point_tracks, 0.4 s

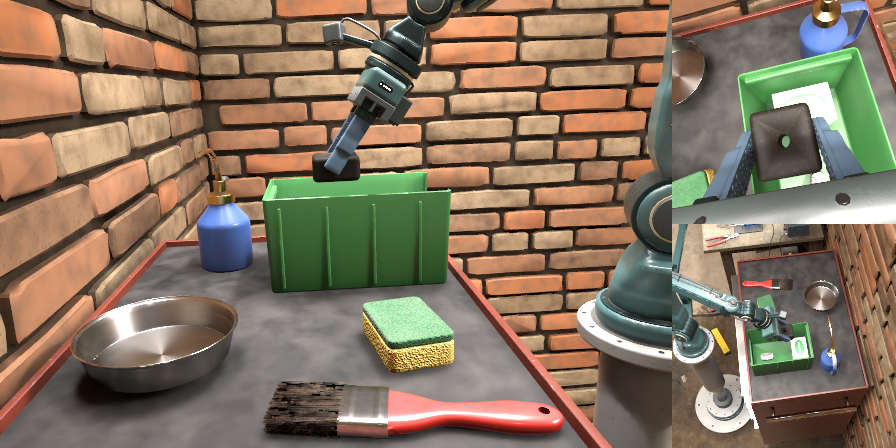R -2 -84 676, -53 83 19, -5 -26 97, 55. Camera 254, -4 -97 -25
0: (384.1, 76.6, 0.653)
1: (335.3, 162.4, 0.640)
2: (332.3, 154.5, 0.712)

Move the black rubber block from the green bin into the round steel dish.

0: (330.7, 67.6, 0.569)
1: (273.3, 165.3, 0.561)
2: (276.6, 157.3, 0.623)
